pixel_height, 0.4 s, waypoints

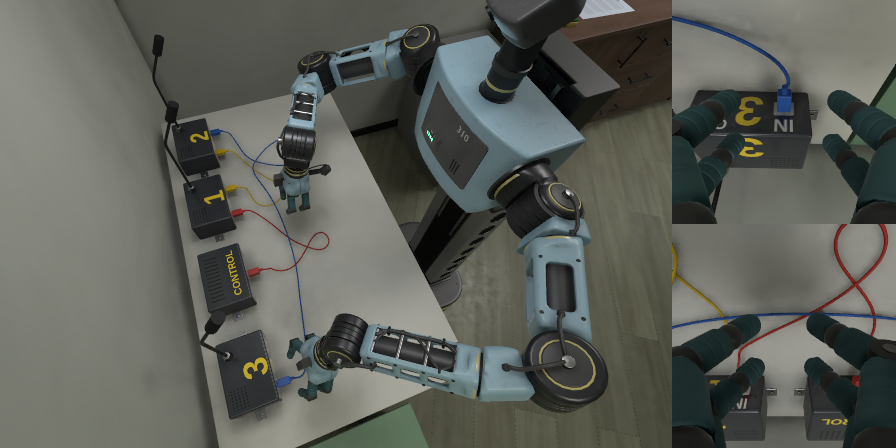R -92 782 484, -14 99 -5, 36 0 -93, 31, tips 19 -23 131, 19 23 131, -19 24 131, -19 -23 131. L -42 794 66, -36 92 -13, 36 1 -93, 59, tips 18 38 131, 19 -38 131, -19 -39 131, -19 39 131. Base. Camera 903, 3 88 47, 100 -3 0

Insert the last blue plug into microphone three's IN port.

R292201121500500500501i500500500m500500500r500500500 L331356142500500500501t500500500i500500500m500500500 B500500500
